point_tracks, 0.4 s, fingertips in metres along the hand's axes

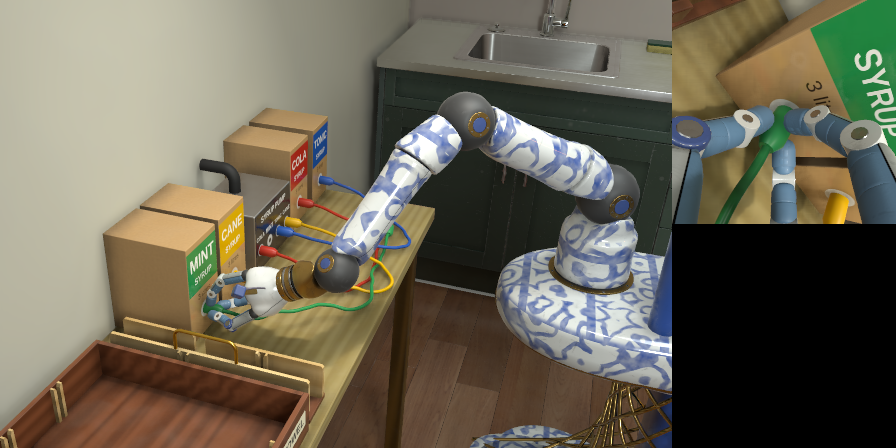R -213 145 1368, -85 28 44, 4 -81 59, 14, tips 0 -17 145, 9 4 145, -16 9 145. Camera 838, 2 -88 -47
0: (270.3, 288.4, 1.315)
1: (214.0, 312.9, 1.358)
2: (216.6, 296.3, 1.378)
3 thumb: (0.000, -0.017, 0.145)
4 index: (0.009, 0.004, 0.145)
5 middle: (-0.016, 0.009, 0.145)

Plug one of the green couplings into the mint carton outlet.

0: (272.4, 288.6, 1.314)
1: (216.5, 309.8, 1.362)
2: (218.1, 299.5, 1.374)
3 thumb: (0.000, -0.018, 0.145)
4 index: (0.010, 0.004, 0.146)
5 middle: (-0.017, 0.009, 0.145)
